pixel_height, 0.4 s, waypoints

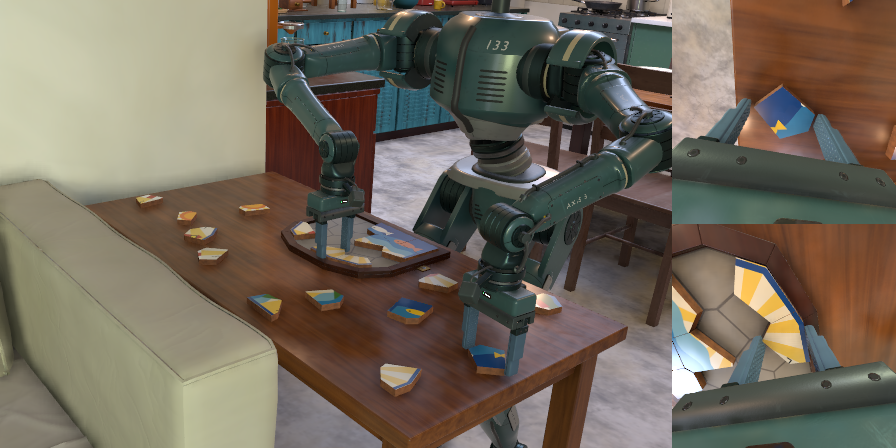R 22 577 1384, 0 100 0, -77 0 -63, 52. L 265 585 1008, 0 100 1, -56 0 83, 81. Base. Camera 605, 2 35 93, 100 -5 0

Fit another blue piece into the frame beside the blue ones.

R333247028500500500515 L489352020500499500487
